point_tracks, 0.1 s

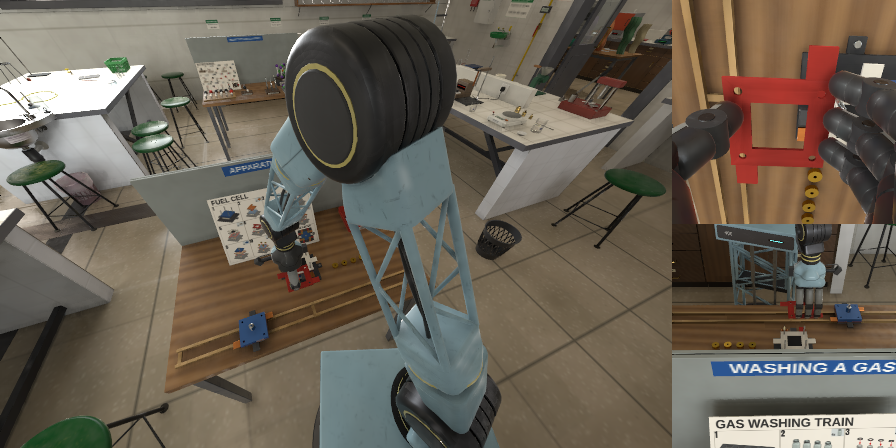R -157 186 817, -1 69 73, -34 -68 65, 63, tips 0 -45 176, 30 42 178, 0 42 178, -30 42 178. Camera 1643, 0 -69 -73
0: (287.1, 254.8, 0.730)
1: (294.5, 283.9, 0.790)
2: (289.6, 264.8, 0.844)
3: (0.000, -0.045, 0.176)
4: (0.030, 0.042, 0.178)
5: (0.000, 0.042, 0.178)
6: (-0.030, 0.042, 0.178)

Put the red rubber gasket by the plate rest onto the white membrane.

0: (287.5, 241.7, 0.757)
1: (294.1, 268.9, 0.823)
2: (290.2, 254.4, 0.867)
3: (0.000, -0.032, 0.174)
4: (0.030, 0.036, 0.177)
5: (0.000, 0.036, 0.177)
6: (-0.030, 0.037, 0.177)
